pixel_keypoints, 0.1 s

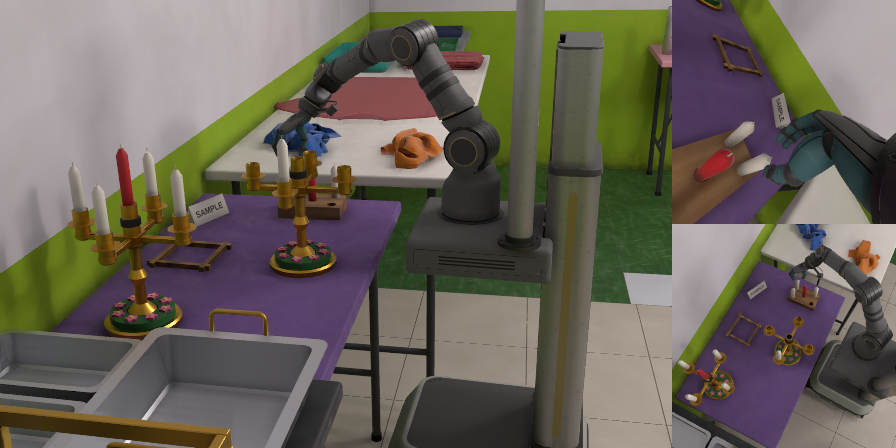R -112 -175 2111, 4 93 36, -98 11 -19, 34, tips 13 16 104, 20 62 106, 6 63 106. Camera 1460, -4 -93 -36

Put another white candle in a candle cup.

R453333502464400501446402502t500503500i500498500m500498500
